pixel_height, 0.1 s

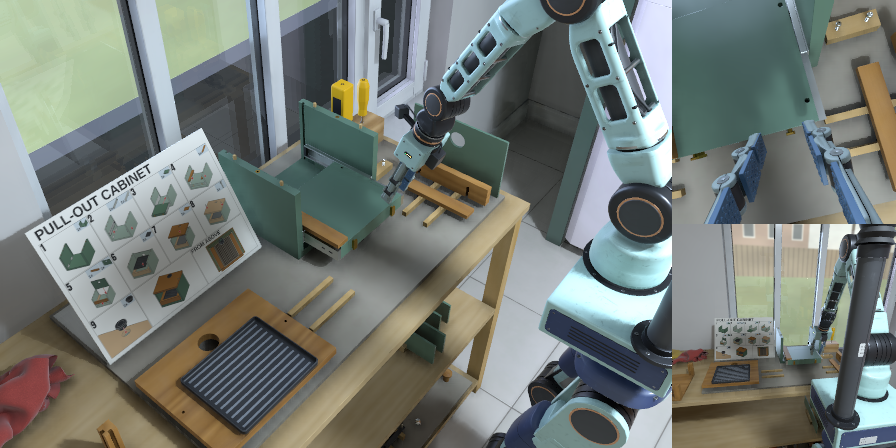R 130 972 1161, -27 94 21, 64 1 77, 45. Base. Camera 1119, 0 68 73, 100 0 0

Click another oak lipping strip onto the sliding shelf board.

R419180143500501500500 B500500500
